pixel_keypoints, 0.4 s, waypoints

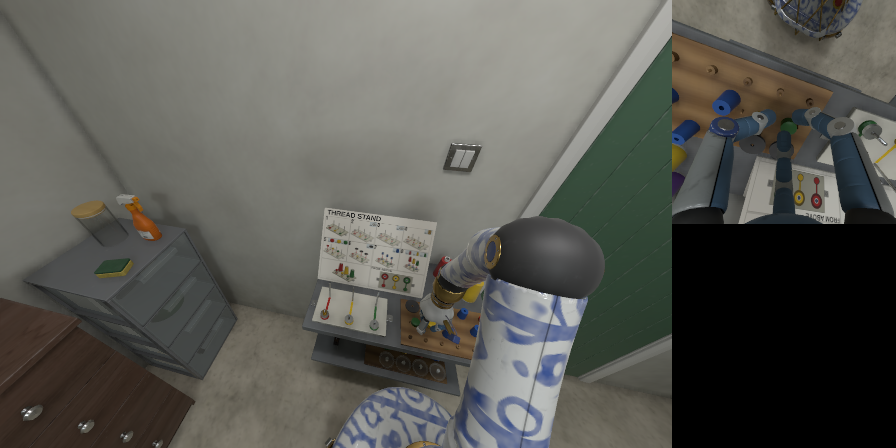R 290 325 715, -1 77 64, -92 -25 29, 22, tips 0 -19 147, 17 10 147, -16 9 147. Base. Camera 784, 0 -76 -65

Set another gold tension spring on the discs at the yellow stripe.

R654630480643663485631657479t500501500i500501499m500500500 B500500500
